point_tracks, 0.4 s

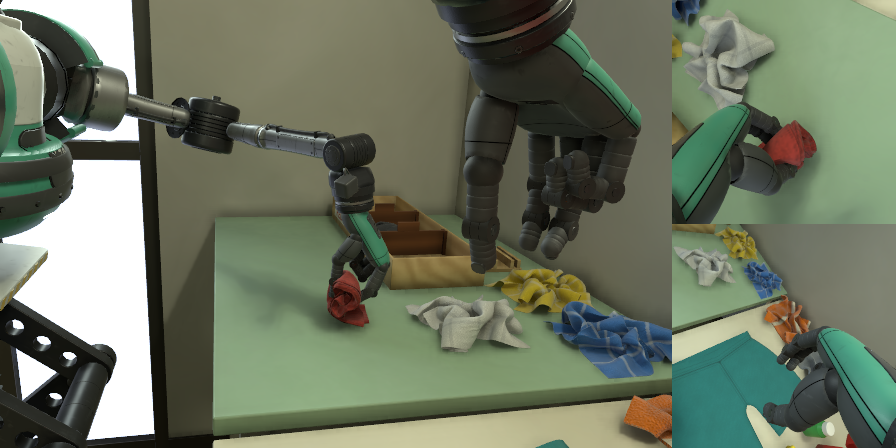R 118 12 354, -5 96 26, 78 -13 62, 49, tips 15 15 125, 23 79 126, 6 79 126, -10 40 66, -22 39 59. L 8 110 844, -51 82 26, -85 -52 -6, 7, tips 16 -37 123, 23 -60 125, 5 -58 124, -10 -43 56, -22 -42 51. Base. Camera 377, 4 -96 -26
0: (541.1, 49.3, 0.322)
1: (481.6, 249.0, 0.333)
2: (542.2, 233.2, 0.375)
3: (0.015, 0.015, 0.125)
4: (0.023, 0.079, 0.126)
5: (0.006, 0.079, 0.126)
6: (-0.010, 0.040, 0.066)
7: (-0.022, 0.039, 0.059)
10: (381.1, 231.0, 0.812)
11: (332.9, 288.9, 0.843)
12: (347.4, 297.6, 0.844)
13: (0.016, -0.037, 0.123)
14: (0.023, -0.060, 0.125)
15: (0.005, -0.058, 0.124)
16: (-0.010, -0.043, 0.056)
17: (-0.022, -0.042, 0.051)
base: (0.000, 0.000, 0.000)

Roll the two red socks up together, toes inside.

0: (541.2, 49.5, 0.322)
1: (481.5, 249.2, 0.333)
2: (542.1, 233.3, 0.375)
5: (0.006, 0.079, 0.125)
7: (-0.021, 0.038, 0.059)
10: (402.9, 242.5, 0.814)
11: (342.9, 289.5, 0.842)
12: (352.0, 298.1, 0.845)
13: (0.018, -0.062, 0.112)
14: (0.022, -0.049, 0.121)
15: (0.005, -0.046, 0.119)
16: (-0.010, -0.043, 0.055)
